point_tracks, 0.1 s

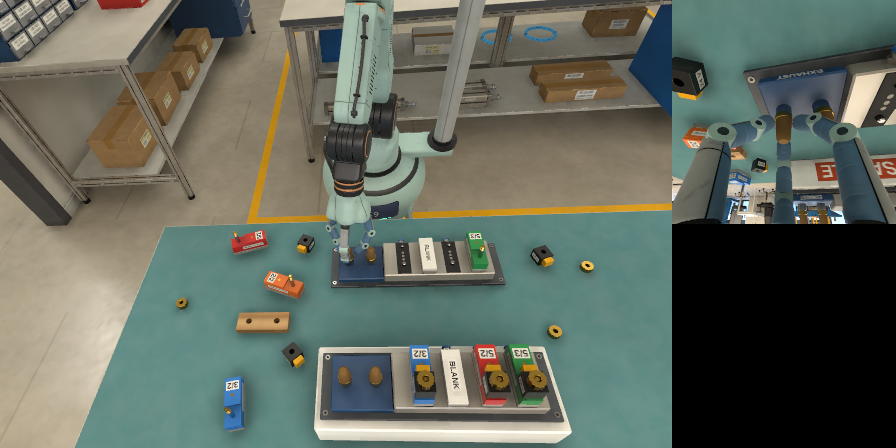R 28 60 863, 1 85 53, 74 35 -58, 26, tips 0 -21 147, 18 10 146, -19 11 147. Base. Camera 758, -8 -65 -76
0: (347.8, 202.4, 0.799)
1: (339.8, 245.9, 0.876)
2: (355.6, 254.0, 0.849)
3: (0.000, -0.021, 0.147)
4: (0.018, 0.010, 0.146)
5: (-0.019, 0.011, 0.147)
base: (0.000, 0.000, 0.000)

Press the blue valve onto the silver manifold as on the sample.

0: (347.9, 202.4, 0.799)
1: (338.6, 245.2, 0.878)
2: (356.9, 254.7, 0.847)
3: (0.000, -0.025, 0.147)
4: (0.021, 0.012, 0.147)
5: (-0.022, 0.013, 0.147)
